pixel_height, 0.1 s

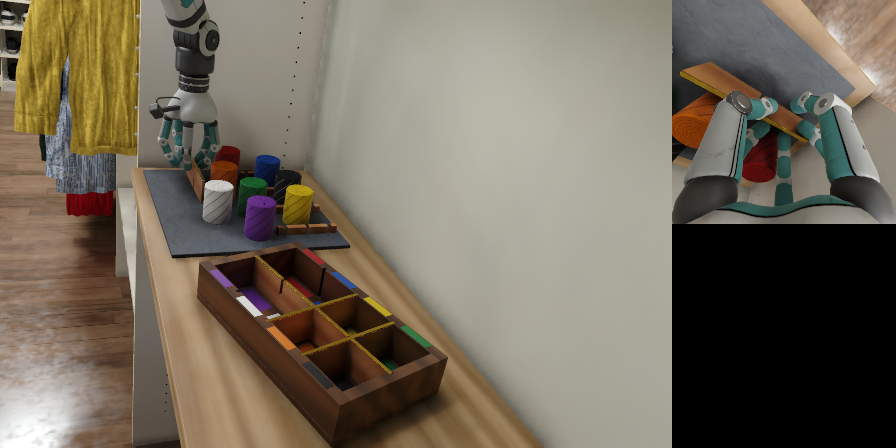R -239 444 1169, 0 100 0, -9 0 100, 37, tips 0 -26 147, 25 -8 147, 15 21 146, -16 22 147, -26 -8 147. Base. Camera 503, 7 42 91, 99 -16 0

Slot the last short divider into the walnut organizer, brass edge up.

R189158059500502500482t500510500i490503500m494491500r506491500l510503500 B500500500
